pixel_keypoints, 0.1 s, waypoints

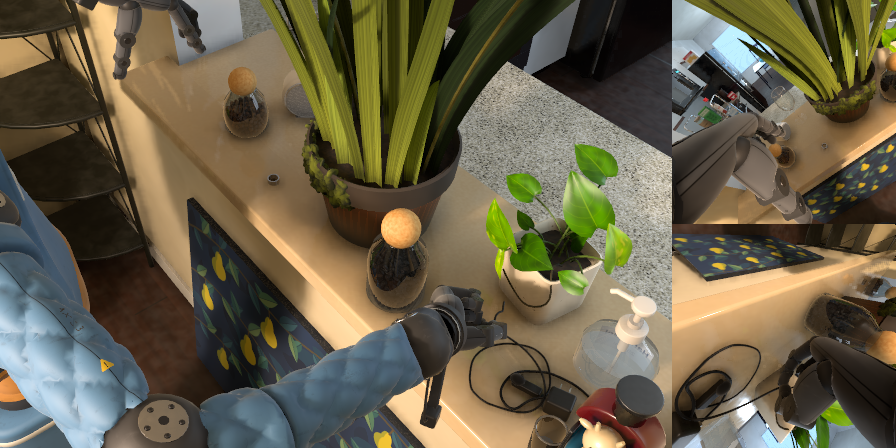R 214 133 933, 89 6 45, -42 -26 87, 0, tips 18 39 108, 24 50 109, 6 45 63, -14 43 56. L -250 -237 979, 0 69 73, -78 45 -43, 96, tips 17 13 122, 29 -106 123, 6 -107 125, -18 -107 121. Camera 833, 0 -69 -73

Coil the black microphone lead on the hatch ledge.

R587670508660651519649644518t500506497i500493495m500499501r500500500 L306135500285270500358227500
